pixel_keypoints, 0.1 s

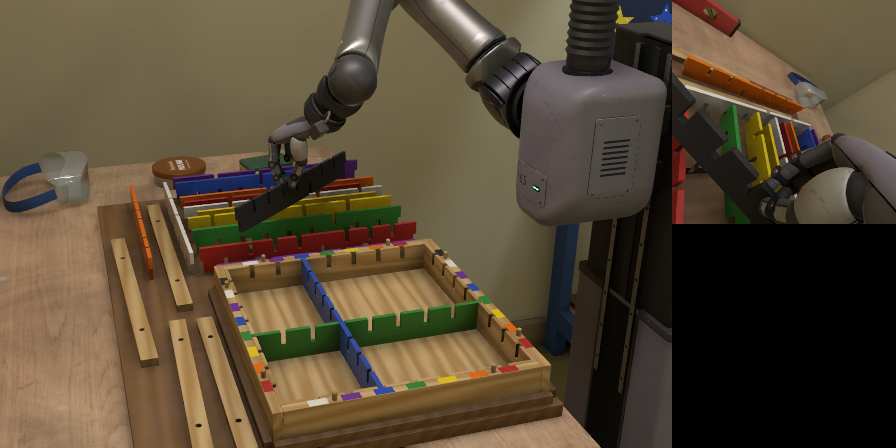R -73 -66 1392, -4 90 43, -85 -26 46, 1, tips 12 33 104, 20 46 105, 5 47 105, -8 29 53. Base. Camera 636, 0 -92 -40

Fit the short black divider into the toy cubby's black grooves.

R459327489464442489454440485t503519492i498491496m499491496r500500500 B500500500
